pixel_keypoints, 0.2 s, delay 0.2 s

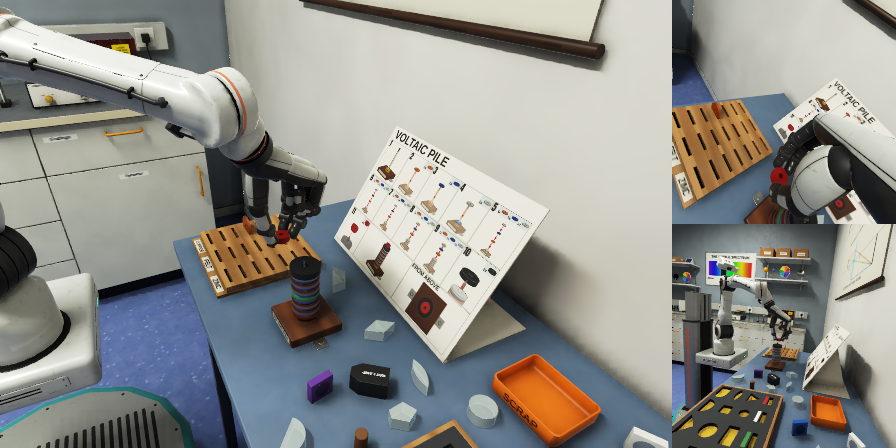R -101 13 784, -3 86 51, 56 -41 72, 22, tips 22 44 176, 34 88 178, 9 88 177, -14 61 80, -31 59 72. Camera 576, 2 -86 -52

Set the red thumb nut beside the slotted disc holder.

R426433585424520591436513567t502515496i499491497m500494497r499500500l501500500
